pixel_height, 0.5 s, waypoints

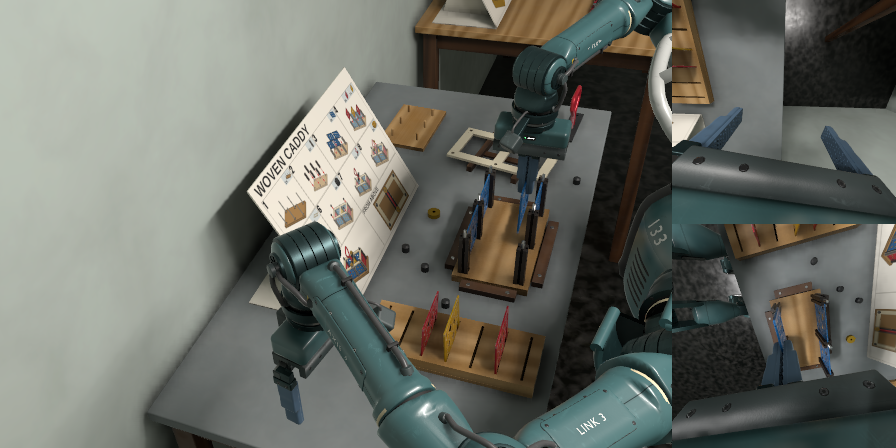R 258 747 982, 0 100 1, -93 -1 36, 2. L -73 739 594, 0 100 0, -55 0 -84, 110. Base. Camera 954, -5 63 77, 100 8 0

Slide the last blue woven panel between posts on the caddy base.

R532185191500500499498 L321378215 B500500500
